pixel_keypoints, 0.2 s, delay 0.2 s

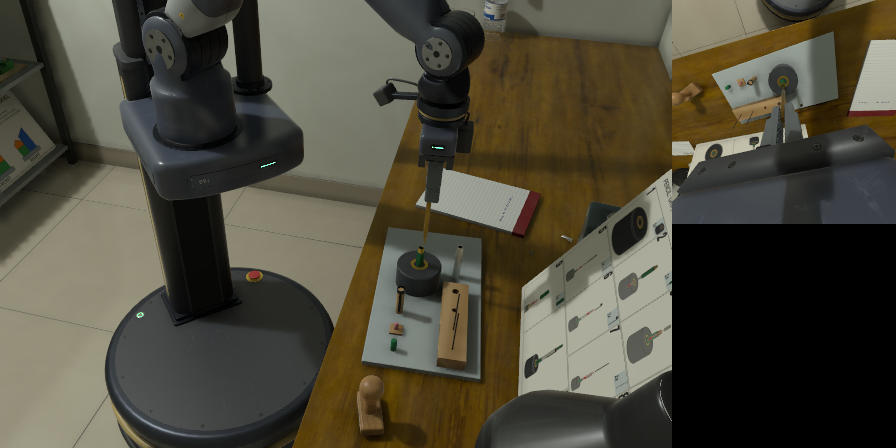R 142 -48 917, 0 79 61, 19 -60 78, 6. Base. Camera 716, 1 -79 -61

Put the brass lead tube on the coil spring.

R601352506592464509592452504 B500500500
